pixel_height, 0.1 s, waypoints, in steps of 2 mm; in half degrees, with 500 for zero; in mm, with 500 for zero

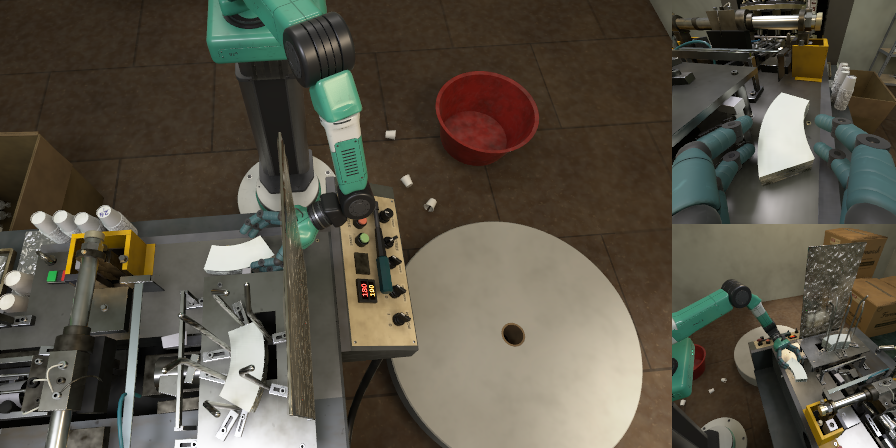R -171 894 350, -87 37 -32, -34 0 94, 69, tips 19 -43 147, 18 43 146, -18 43 147, -18 -44 147. Camera 1832, 1 91 42, 100 -1 0

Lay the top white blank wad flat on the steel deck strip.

R255235494499501500501t500500500i500500501m500500500r500500500
